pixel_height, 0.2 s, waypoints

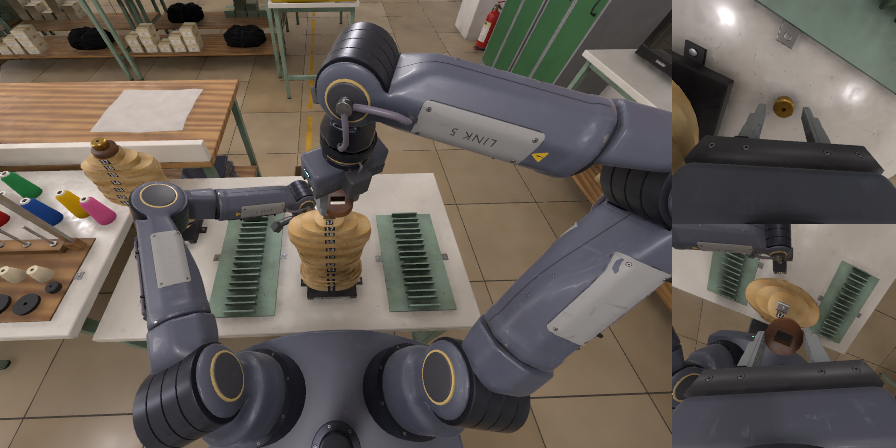R 4 351 287, -8 99 13, 87 0 49, 53. L -91 761 452, 0 100 0, -42 0 91, 52. Base. Camera 789, 0 83 56, 100 0 0

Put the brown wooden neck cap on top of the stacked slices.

R335199431500500500491 L308239023500500501500 B500500500
